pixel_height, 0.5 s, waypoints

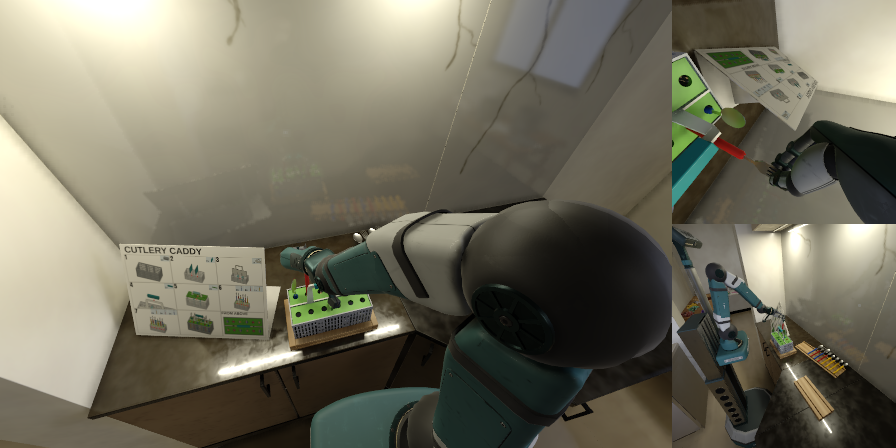R -87 544 457, 13 59 80, -99 5 12, 0, tips 16 40 124, 24 53 126, 7 52 126. Base. Camera 820, 0 69 72, 100 0 0

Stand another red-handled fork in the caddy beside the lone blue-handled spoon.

R302256267478513510500t501510497i499495498m499496497 B500500501
